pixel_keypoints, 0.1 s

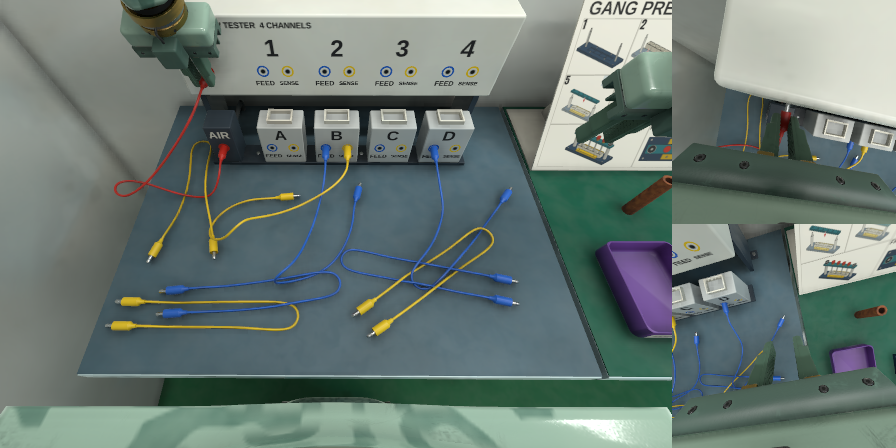R 345 -120 415, 0 18 98, 100 1 0, 26. L -219 -240 522, 0 20 98, 100 0 0, 12. Base. Head 0 59. Camera 507, 0 -51 -86

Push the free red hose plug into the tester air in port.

R860273500 L330183511374274508362274508 B500500500
